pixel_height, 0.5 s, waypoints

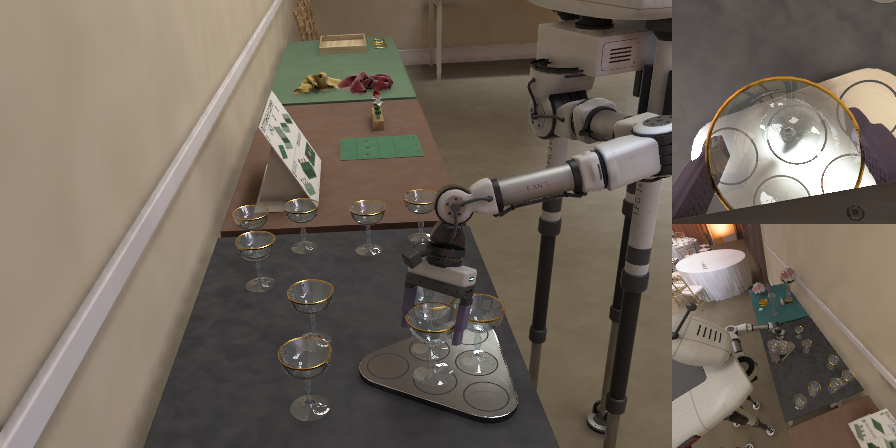R 130 686 1001, -20 94 -27, -80 1 60, 91. Base. Camera 826, -2 43 90, 100 6 0

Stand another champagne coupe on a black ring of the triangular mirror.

R433335116501500500493 B500500500
